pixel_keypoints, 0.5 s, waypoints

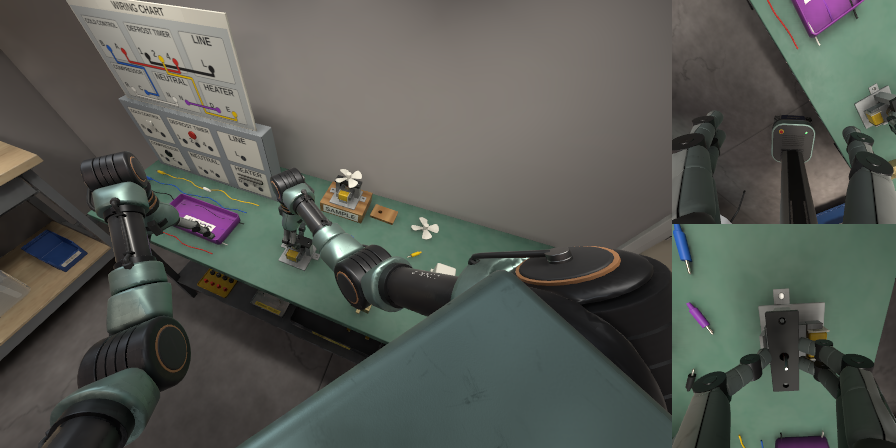R -123 46 844, 0 63 78, -39 72 -58, 25, tips 0 -21 145, 12 21 146, -12 21 146. L -388 57 643, 0 62 79, 86 -40 31, 126, tips 0 75 145, 12 -74 147, -12 -74 147. Base. Camera 1621, 0 -62 -79

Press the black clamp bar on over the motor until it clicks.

R458490515465519508460530518t500531485i500473488m500473488 L317487500373515500311552500 B500500500
